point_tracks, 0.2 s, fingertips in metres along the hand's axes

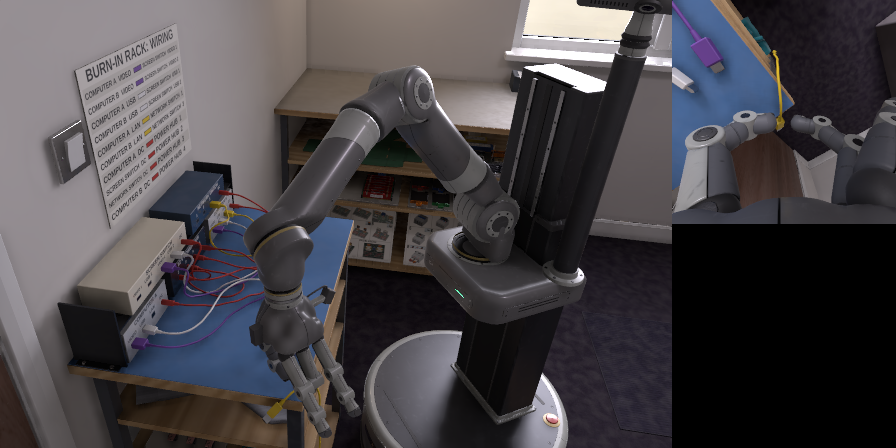R -75 274 927, 4 89 46, 65 33 -69, 17, tips 0 -21 158, 30 124 158, 0 19 160, -30 125 157. Base. Camera 756, 3 -85 -52
0: (286.0, 326.0, 0.872)
1: (285.4, 376.0, 0.940)
2: (297.9, 387.3, 0.915)
3 thumb: (0.000, -0.021, 0.158)
4 index: (0.030, 0.124, 0.158)
5 middle: (0.000, 0.019, 0.160)
6 ring: (-0.030, 0.125, 0.157)
base: (0.000, 0.000, 0.000)

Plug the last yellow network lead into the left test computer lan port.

0: (287.4, 331.5, 0.883)
1: (286.7, 380.5, 0.951)
2: (299.3, 391.7, 0.926)
4 index: (0.030, 0.126, 0.157)
5 middle: (0.000, 0.019, 0.159)
